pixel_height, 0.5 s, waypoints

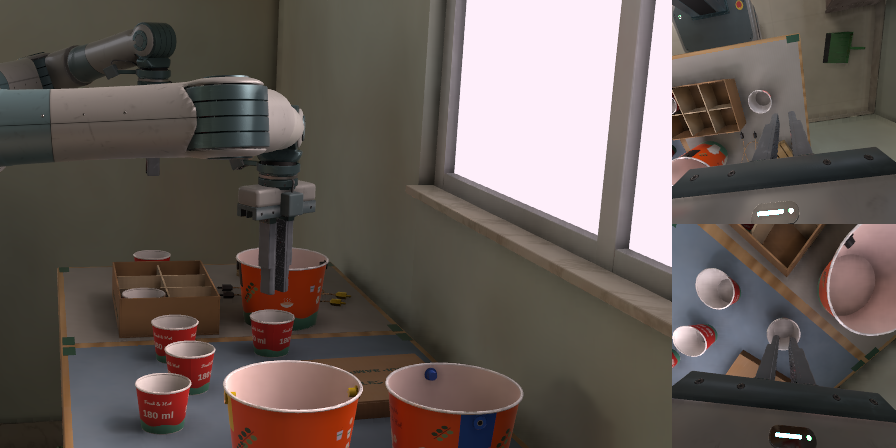R -80 443 1604, 0 100 0, 70 0 71, 18. L -359 334 2058, 0 100 0, -26 0 97, 18. Base. Camera 557, 1 21 98, 100 -5 0

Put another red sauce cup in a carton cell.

R272324047500499500500 L152168223500500500500 B500500500
